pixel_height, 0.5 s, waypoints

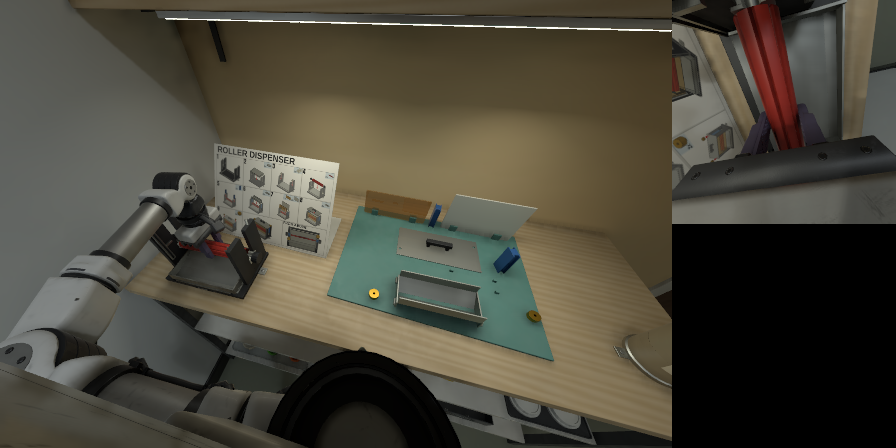R -362 529 410, 0 100 0, -24 0 -97, 38. Base. Head 14 46. Camera 605, 0 72 69, 100 0 0

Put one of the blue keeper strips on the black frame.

R213247074500500500514 B499500500
